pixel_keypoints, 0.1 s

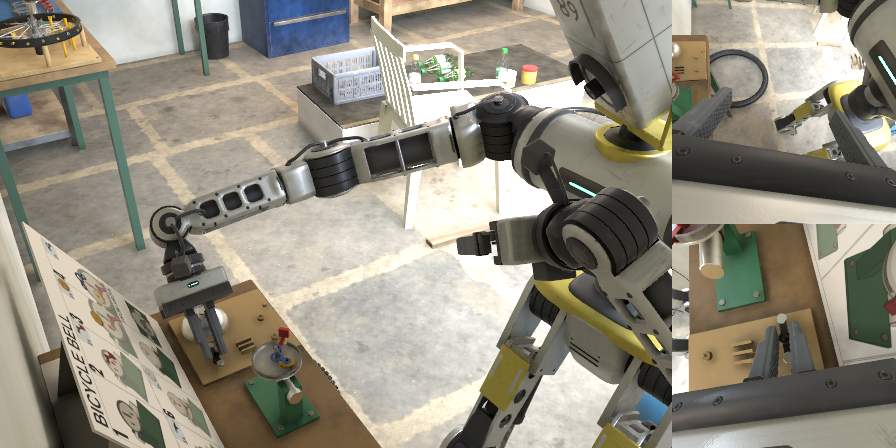R -192 198 1035, 36 93 -10, -86 30 -41, 13. L 210 19 780, -14 6 99, 98 -11 14, 110. Camera 1621, -1 -83 -56

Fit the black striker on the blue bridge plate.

R352566487387668486370677488 L722516500
